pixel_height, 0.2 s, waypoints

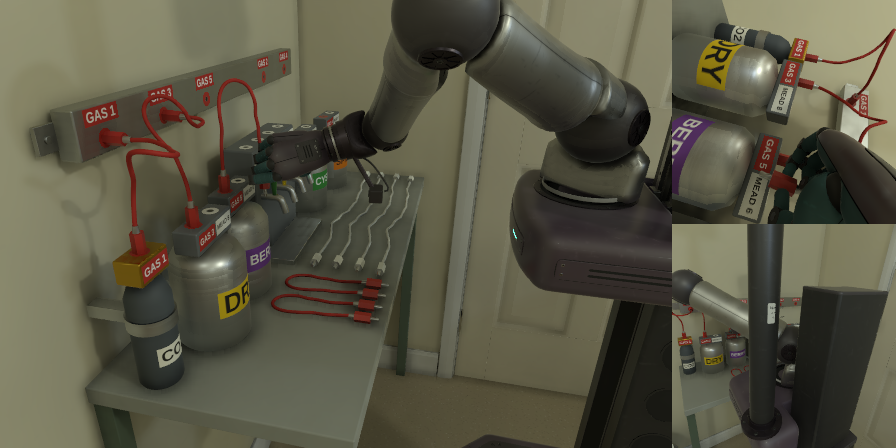R -134 289 824, -72 45 53, -62 -9 -78, 3, tips 18 33 106, 18 58 108, 6 45 63, -10 42 57, -22 41 52. Base. Camera 508, 0 41 91, 100 0 0

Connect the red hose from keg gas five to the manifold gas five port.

R267169240509493492497t502522487i505478485m500500500r500501499l500501499 B500500500
